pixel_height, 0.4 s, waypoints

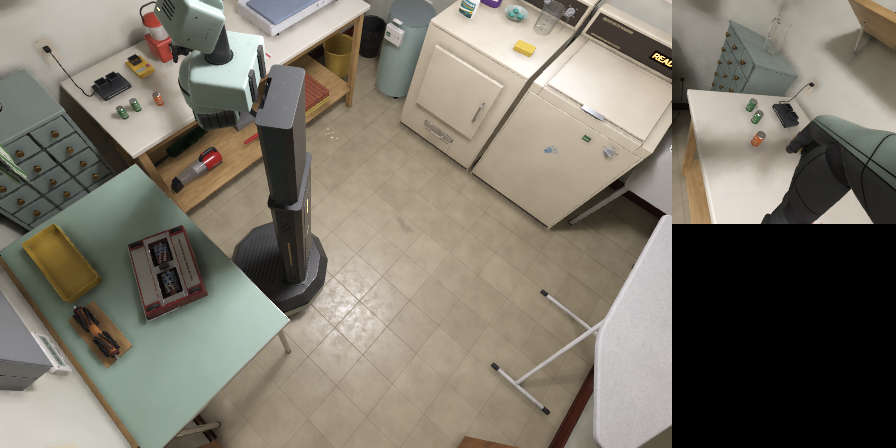R -587 1136 1364, 0 100 0, -99 0 13, 80, tips 20 -13 147, 20 120 150, 8 53 95, -14 48 83. Base. Camera 1359, 6 89 45, 100 -6 0

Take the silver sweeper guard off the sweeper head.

R185063221500499500491t500507501i500494500m500499495r500499497 B500500500
